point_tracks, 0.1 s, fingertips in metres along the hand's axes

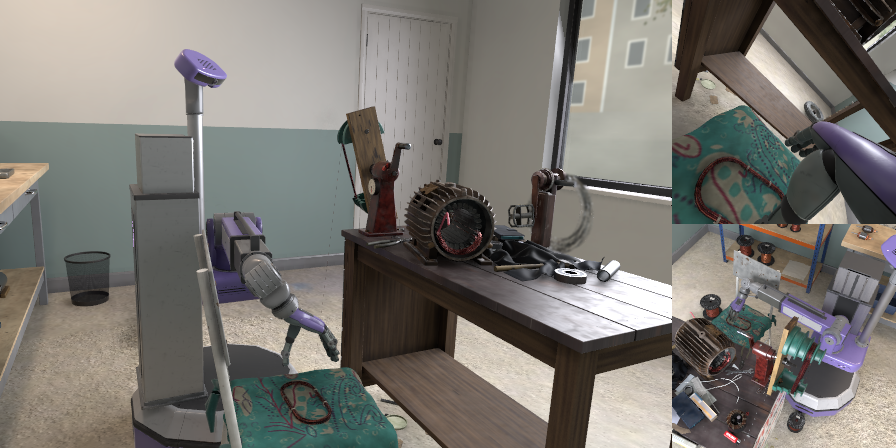R -64 319 1190, 0 100 10, 93 -4 36, 93, tips 15 -10 122, 21 103 119, 4 105 123, -13 105 119, -28 101 98. Camera 1130, 3 -98 -19
0: (307.9, 307.2, 1.178)
1: (285.3, 359.4, 1.170)
2: (330.4, 353.2, 1.210)
3 thumb: (0.015, -0.010, 0.122)
4 index: (0.021, 0.103, 0.119)
5 middle: (0.004, 0.105, 0.123)
6 ring: (-0.013, 0.105, 0.119)
7 little: (-0.028, 0.101, 0.098)

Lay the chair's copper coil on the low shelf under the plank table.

0: (307.2, 317.1, 1.173)
1: (284.3, 369.2, 1.168)
2: (329.1, 362.2, 1.210)
